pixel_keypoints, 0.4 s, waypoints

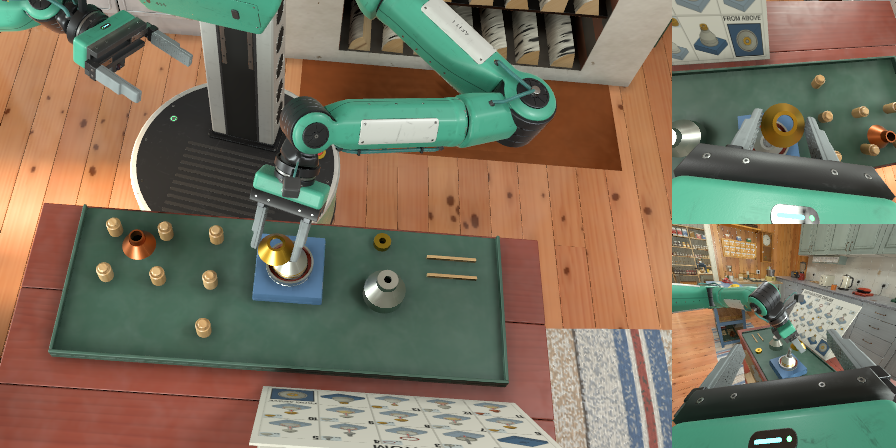R -267 -227 1149, 83 54 -15, -50 58 -64, 110. L -95 36 1210, -26 88 41, -94 -32 10, 57. Base. Camera 1233, 7 -48 -88

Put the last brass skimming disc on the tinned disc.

R263217500351248500296307500 L473419513437509512474528514 B500500500
